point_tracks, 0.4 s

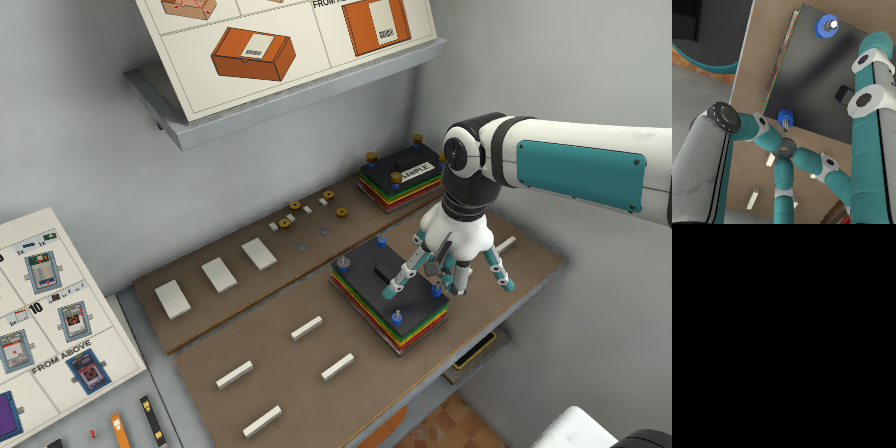R 178 83 663, 1 71 71, -7 -71 71, 18, tips 0 -17 132, 98 -32 141, 10 14 133, -10 13 133, -97 -31 142. Base. Camera 648, -1 -71 -70
0: (457.4, 221.9, 0.578)
1: (445.5, 282.3, 0.650)
2: (439.7, 264.4, 0.676)
3: (0.000, -0.017, 0.132)
4: (0.098, -0.032, 0.141)
5: (0.010, 0.014, 0.133)
6: (-0.010, 0.013, 0.133)
7: (-0.097, -0.031, 0.142)
base: (0.000, 0.000, 0.000)

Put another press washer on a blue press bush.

0: (460.8, 225.2, 0.577)
1: (447.3, 281.6, 0.654)
2: (443.9, 270.9, 0.669)
3: (0.000, -0.013, 0.130)
4: (0.102, -0.033, 0.139)
5: (0.008, 0.011, 0.131)
6: (-0.008, 0.011, 0.131)
7: (-0.102, -0.033, 0.139)
